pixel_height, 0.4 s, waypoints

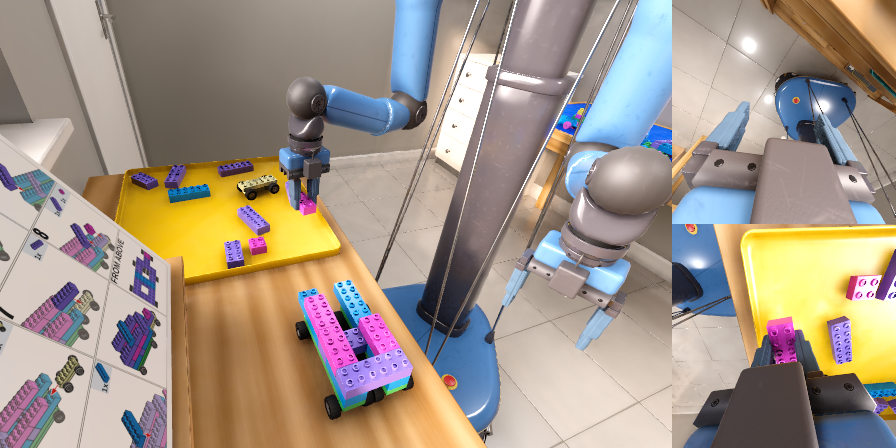R -44 402 662, -1 100 0, -86 -1 -51, 31. L 336 378 339, 0 100 0, -71 0 70, 94. Base. Camera 472, 4 57 82, 100 -7 0

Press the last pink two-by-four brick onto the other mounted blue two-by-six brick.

R327232094500508499470 L545315094 B500500500
